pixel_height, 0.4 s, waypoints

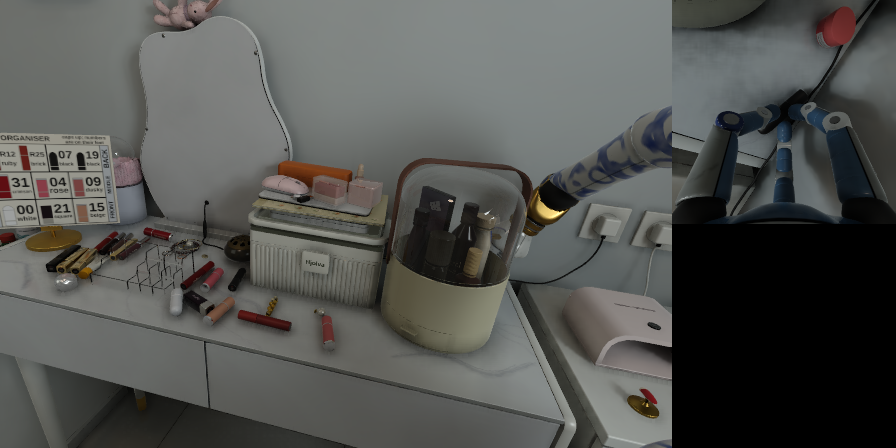R 373 395 718, -35 91 24, 11 -22 97, 13, tips 0 -14 146, 12 7 146, -12 8 146. Base. Camera 419, 3 39 92, 100 -9 0

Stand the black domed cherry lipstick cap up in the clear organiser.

R488275023500501500501t500498501i501500501m499499500 B500500500
